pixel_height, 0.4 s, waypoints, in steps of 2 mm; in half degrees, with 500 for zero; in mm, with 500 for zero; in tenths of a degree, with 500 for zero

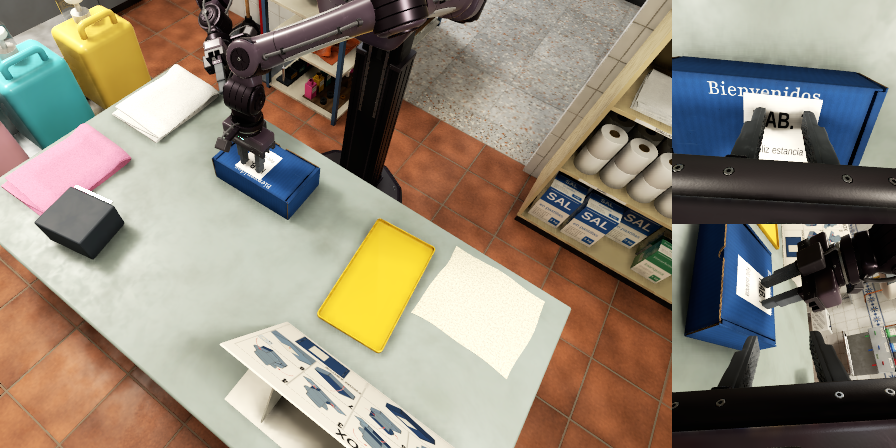R -197 732 811, 24 30 -92, -23 -91 -35, 50. L -130 803 659, 0 100 0, -84 0 54, 36. Base. Camera 1749, 8 85 53, 100 -9 0

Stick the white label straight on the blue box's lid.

R227094509500499500500 L259155473500500500500 B500500500
